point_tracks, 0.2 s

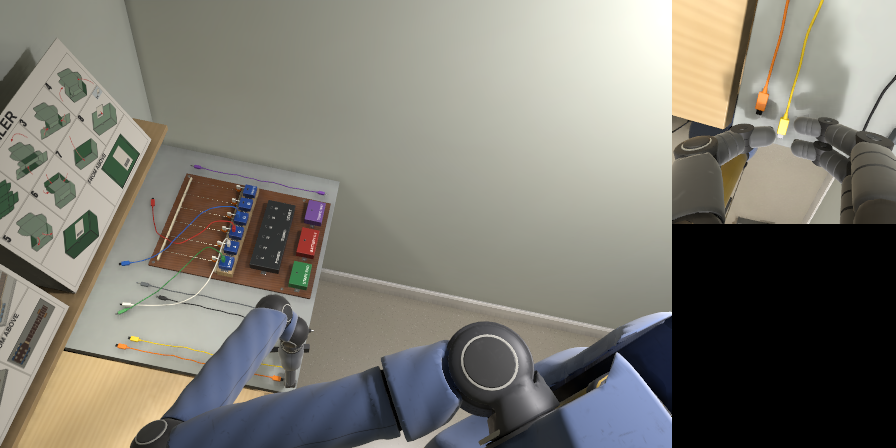R -138 410 1554, -12 54 83, -8 -84 53, 19, tips 0 -22 159, 15 21 161, -15 20 160. Base. Camera 1557, 12 -54 -83
0: (289.6, 350.0, 1.454)
1: (287.8, 370.7, 1.543)
2: (287.3, 357.4, 1.564)
3: (0.000, -0.022, 0.159)
4: (0.015, 0.021, 0.161)
5: (-0.015, 0.020, 0.160)
base: (0.000, 0.000, 0.000)

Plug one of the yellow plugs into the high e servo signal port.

0: (288.4, 350.3, 1.455)
1: (286.6, 371.0, 1.545)
2: (286.2, 357.7, 1.566)
3: (0.000, -0.021, 0.158)
5: (-0.015, 0.019, 0.161)
